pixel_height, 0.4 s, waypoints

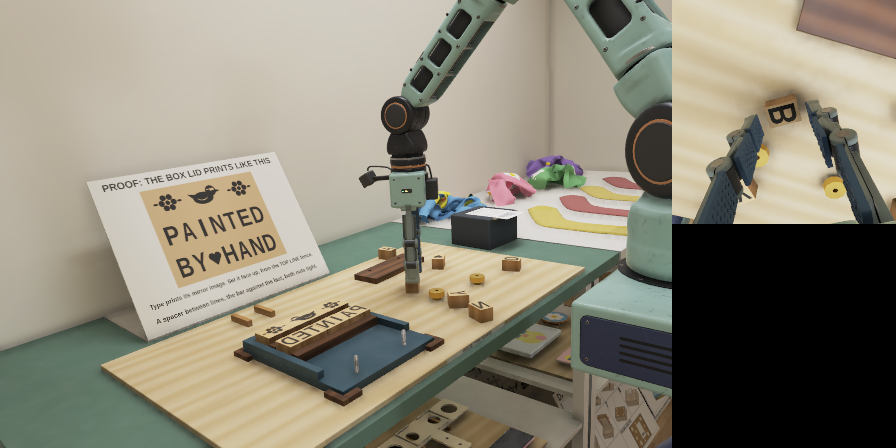R 119 323 1001, 0 100 0, 21 0 98, 48. Base. Camera 379, -2 22 97, 100 8 0

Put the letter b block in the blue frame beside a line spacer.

R412271046500500500481 B500500500
